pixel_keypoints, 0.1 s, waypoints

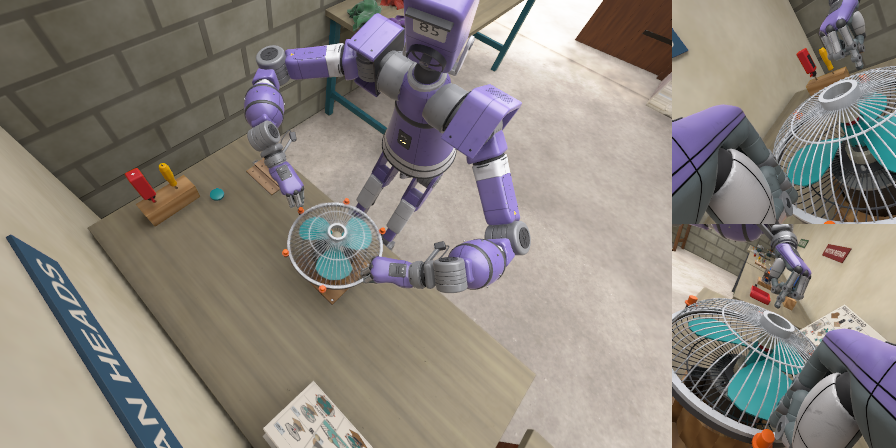R -110 -63 978, 15 66 74, 48 60 -64, 0, tips 21 44 80, 18 47 124, 6 43 74, -10 40 67. L 94 136 865, -36 34 87, 92 31 25, 0, tips 21 -44 81, 17 -47 124, 6 -44 75, -10 -40 66. Base. Camera 1040, 8 -50 -86

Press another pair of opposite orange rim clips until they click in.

R453429514462470513465476513t500500500i500502500m500500501r500500500 L561557539543573536536569538t501499500i500498501m500500500r500501501 B500500500
